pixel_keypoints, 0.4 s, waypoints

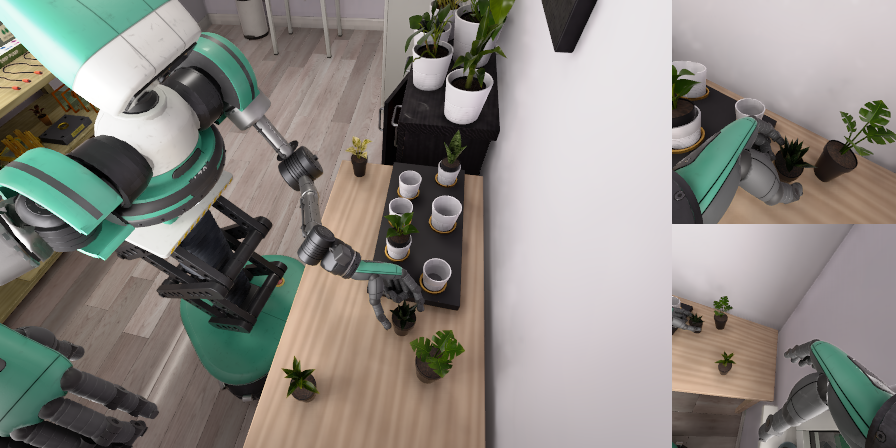R -235 161 352, 14 51 85, 84 38 -37, 96, tips 15 -12 123, 21 106 124, 4 106 125, -13 107 122, -28 104 102. L 134 179 688, 39 92 3, -89 39 -23, 41, tips 15 -8 124, 15 -85 126, 6 -44 74, -10 -41 66, -21 -39 60. Camera 723, -7 -61 -79

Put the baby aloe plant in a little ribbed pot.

R154706502238691501306785501 L543551500557641504575626497t500486500i500511500m500500500r500500500l501500500
